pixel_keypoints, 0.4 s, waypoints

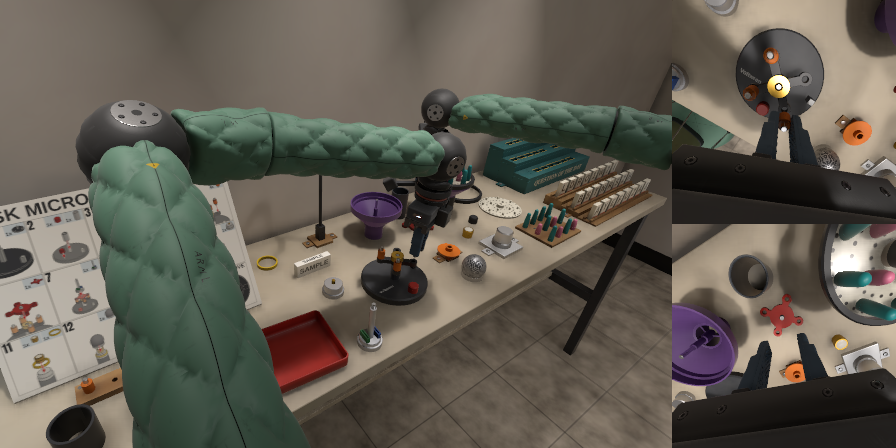R 236 -93 1028, -3 84 54, 93 -17 33, 33. L 173 50 835, -9 83 56, 55 -42 72, 14. Camera 587, 4 -84 -54

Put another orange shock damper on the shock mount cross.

R596381500580447501597443501 L592461502581531496577537508
